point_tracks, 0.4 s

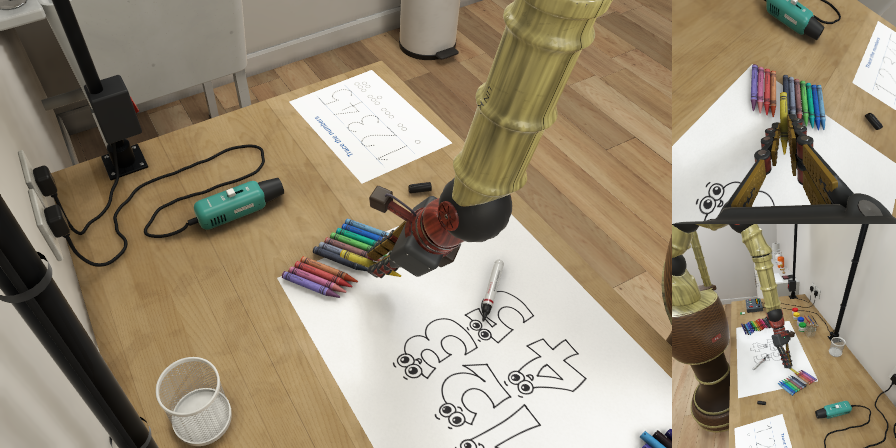R 69 60 978, -33 29 90, 44 -80 41, 12. Camera 835, -4 -67 -74
0: (414.0, 241.5, 0.870)
1: (375.7, 270.4, 0.971)
2: (384.1, 253.5, 0.984)

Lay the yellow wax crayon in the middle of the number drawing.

0: (461.6, 262.3, 0.820)
1: (416.3, 289.0, 0.922)
2: (423.4, 273.6, 0.933)
